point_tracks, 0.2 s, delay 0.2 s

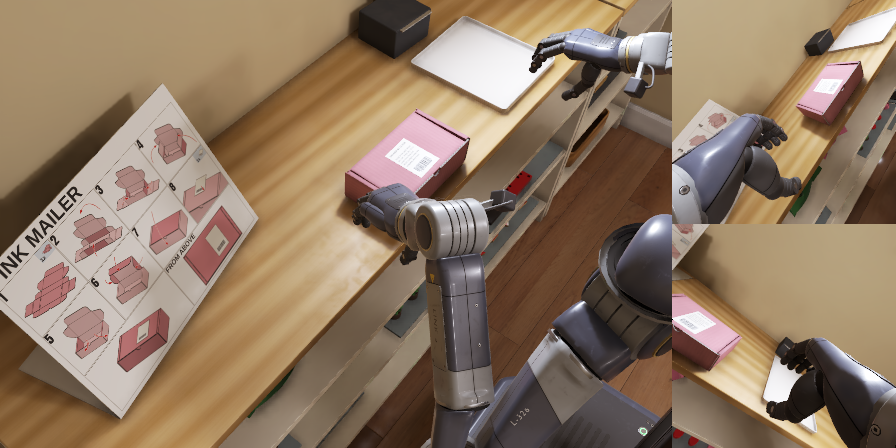R 388 -258 1281, -34 37 86, -73 -68 0, 60, tips 15 9 125, 21 85 126, 4 84 126, -12 84 121, -27 87 109. L 86 18 1054, -6 52 85, 41 79 -45, 59, tips 15 -9 124, 21 -84 125, 4 -84 125, -13 -85 122, -28 -87 109. Base. Camera 1816, 1 -62 -79
0: (595.7, 39.3, 1.177)
1: (567.8, 93.9, 1.281)
2: (535.2, 63.6, 1.281)
3: (0.015, 0.009, 0.125)
4: (0.021, 0.085, 0.126)
5: (0.004, 0.084, 0.126)
6: (-0.012, 0.084, 0.121)
7: (-0.027, 0.087, 0.109)
10: (405.2, 189.9, 0.952)
11: (405.4, 257.3, 1.036)
12: (381.2, 214.2, 1.072)
13: (0.015, -0.009, 0.124)
14: (0.021, -0.084, 0.125)
15: (0.004, -0.084, 0.125)
16: (-0.013, -0.085, 0.122)
17: (-0.028, -0.087, 0.109)
base: (0.000, 0.000, 0.000)

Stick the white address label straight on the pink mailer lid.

0: (608.5, 30.8, 1.169)
1: (584.3, 89.0, 1.270)
2: (549.1, 60.9, 1.274)
7: (-0.028, 0.087, 0.109)
10: (411.9, 203.3, 0.930)
11: (412.9, 270.2, 1.015)
12: (383.7, 227.4, 1.049)
17: (-0.027, -0.087, 0.109)
